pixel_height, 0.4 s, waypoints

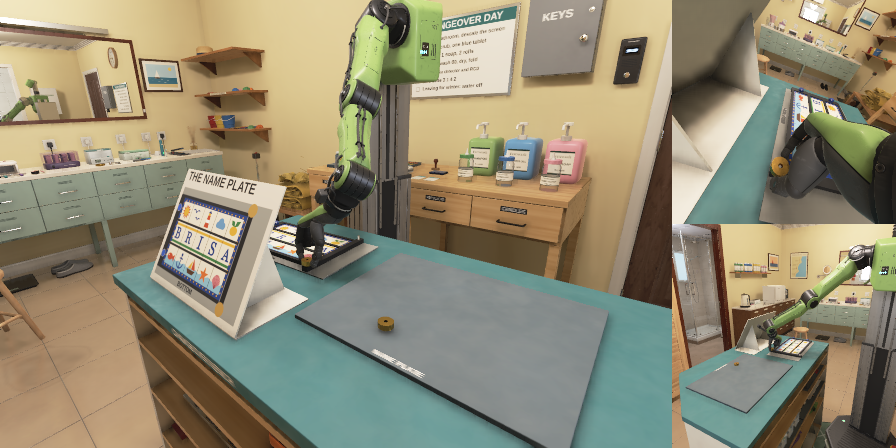R -78 333 751, -17 97 -17, -64 2 77, 19, tips 16 22 124, 16 69 125, 6 44 63, -10 42 57. Base. Camera 367, -1 32 95, 100 3 0

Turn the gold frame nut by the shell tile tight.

R307258034511482492502t500500500i499503500m500499510r500498509 B500500500
